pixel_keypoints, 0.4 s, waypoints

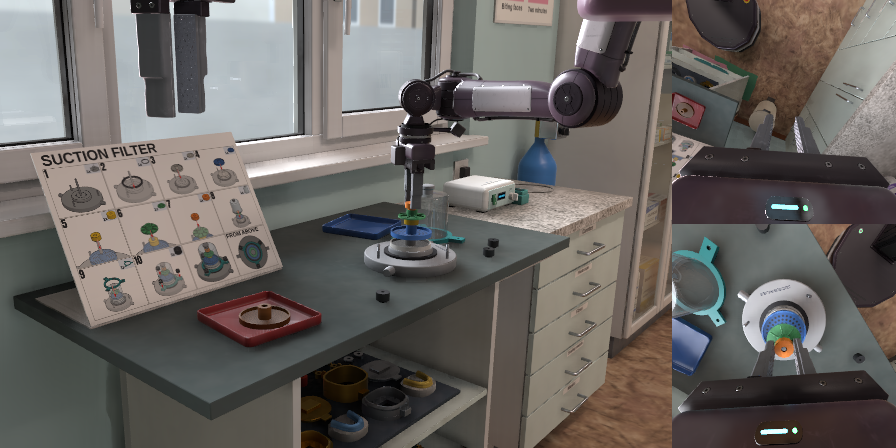R 156 -46 1394, -1 97 25, 21 25 -94, 26. L -122 -96 526, -1 97 25, -37 23 -90, 30. Base. Camera 438, 1 -97 -25

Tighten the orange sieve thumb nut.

R577377500579462495573467505 L332102500321316500359310500 B500500500
